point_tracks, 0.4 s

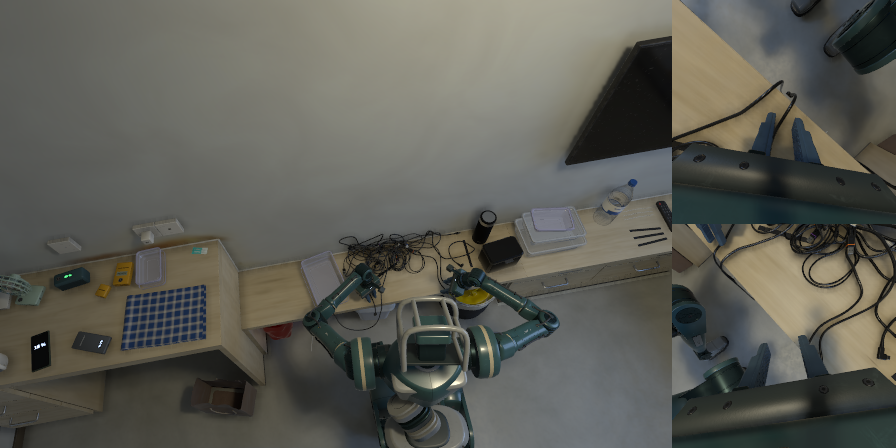R 483 279 1984, -40 30 86, 36 -82 45, 40. L 165 343 2076, 23 66 72, -78 56 -27, 24. Base. Camera 1998, -7 -50 -86
0: (461.2, 280.6, 1.880)
1: (442.1, 291.8, 1.970)
2: (445.4, 279.9, 1.998)
10: (366.0, 282.1, 1.990)
11: (366.9, 299.6, 2.070)
12: (374.1, 293.8, 2.082)
base: (0.000, 0.000, 0.000)

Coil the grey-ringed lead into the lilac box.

0: (461.2, 280.6, 1.881)
1: (442.0, 291.8, 1.970)
2: (445.4, 279.9, 1.998)
10: (366.1, 282.5, 1.993)
11: (367.0, 299.9, 2.073)
12: (374.2, 294.1, 2.085)
